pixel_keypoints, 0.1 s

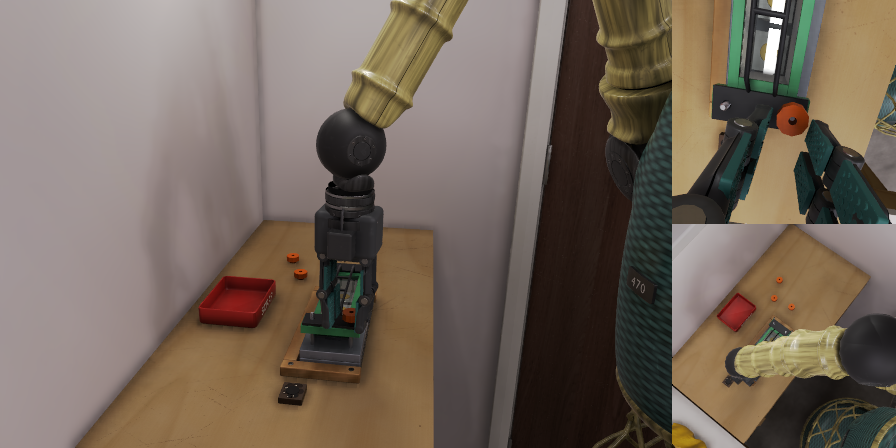R 15 119 801, -1 94 33, 96 10 -25, 32. Camera 1364, 1 -94 -34

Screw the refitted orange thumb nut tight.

R520505500499631484536625516
